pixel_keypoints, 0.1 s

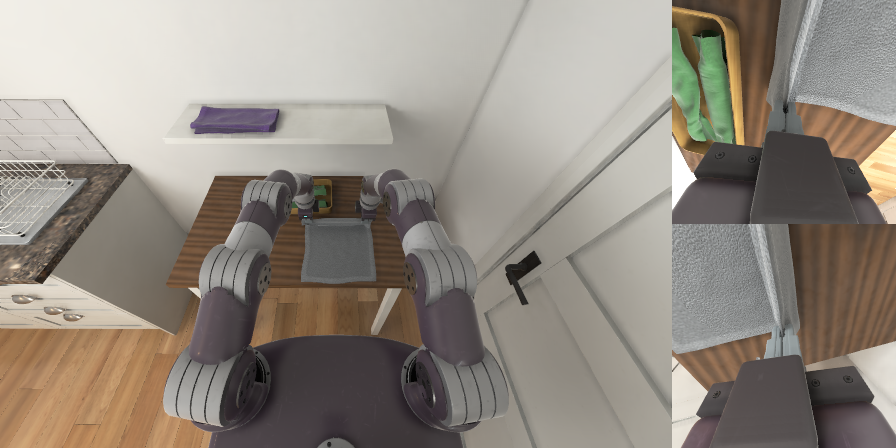R 114 -18 962, -1 46 89, -1 -89 46, 5. L -107 -19 964, 0 48 88, 0 88 -48, 5. Base. Head 0 52. Camera 846, 0 -61 -79

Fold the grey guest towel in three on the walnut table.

R533472508529501506529497501 L470472506473500505473496500 B500500500
